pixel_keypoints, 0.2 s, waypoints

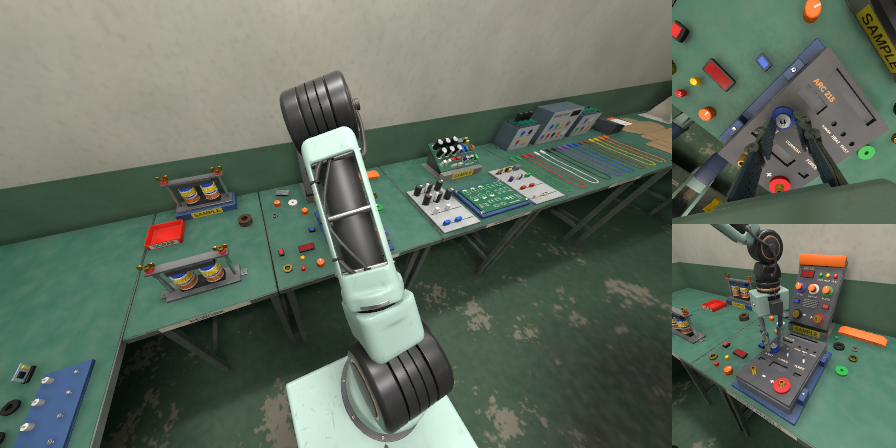R 6 -30 852, 0 70 72, 14 -71 69, 34. Base. Camera 682, 0 -69 -72

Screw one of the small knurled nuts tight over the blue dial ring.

R501449499503494500499480498
